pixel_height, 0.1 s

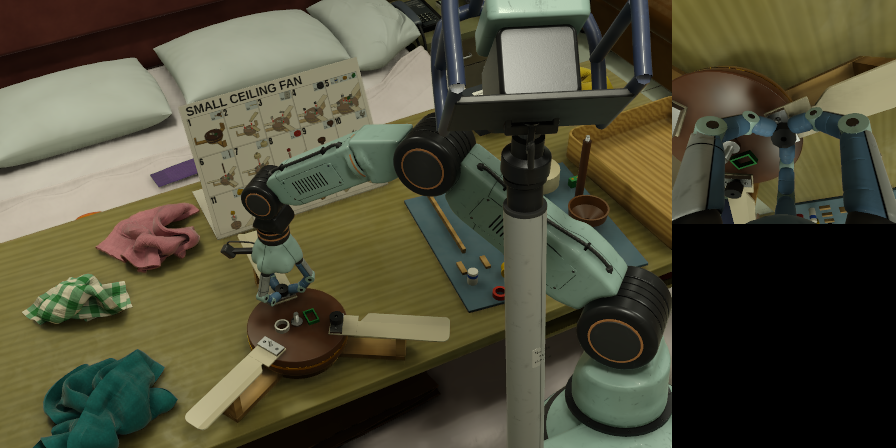R -172 1215 1213, 1 100 0, 53 0 85, 18, tips 0 -17 131, 17 4 131, -13 12 131. Base. Camera 1290, -4 65 76, 100 6 0

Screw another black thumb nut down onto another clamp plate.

R282292077500501500485t500510494i479501487m510483488 B500500500
